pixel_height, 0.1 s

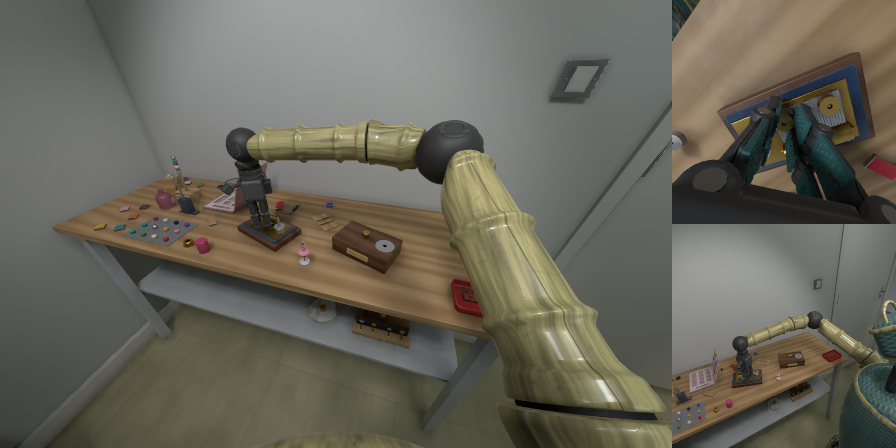R -235 396 591, 1 100 -1, -26 1 97, 17. Head -2 35. Camera 468, 0 57 82, 100 0 0

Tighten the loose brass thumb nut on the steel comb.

R261219073501552500496
